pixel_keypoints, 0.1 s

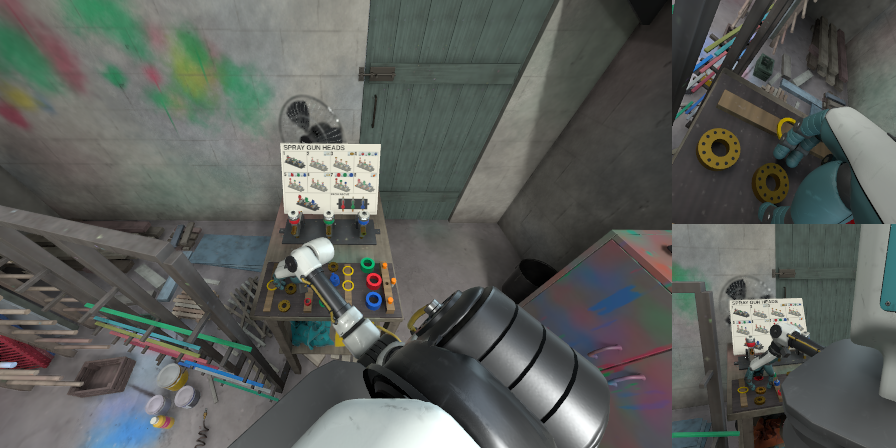R -155 211 781, 0 70 72, -98 -13 13, 43, tips 15 18 125, 24 76 125, 6 76 125, -10 40 66, -22 39 60. Base. Head -40 45. Camera 1538, 0 -70 -71

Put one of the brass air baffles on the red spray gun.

R449564509465596508444591509t500500500i500500500m500500500r499500500l500500500 B500500500
